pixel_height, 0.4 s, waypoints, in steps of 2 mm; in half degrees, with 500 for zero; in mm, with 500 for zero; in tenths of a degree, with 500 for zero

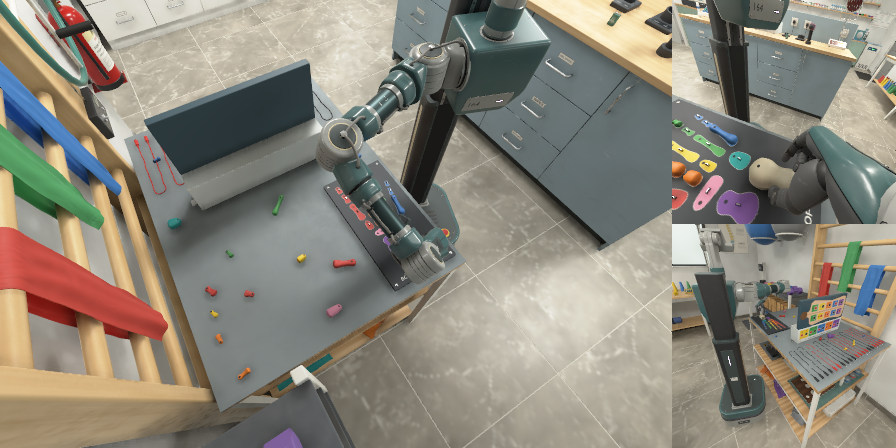R 213 836 403, -22 90 36, 86 1 51, 23, tips 15 20 125, 15 73 125, 6 43 73, -10 40 65, -22 40 58. Base. Camera 1692, -2 88 48, 100 2 0

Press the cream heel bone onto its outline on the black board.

R415237430488500492487t500510500i500492500m500500501r500500501l501500501 B500500500
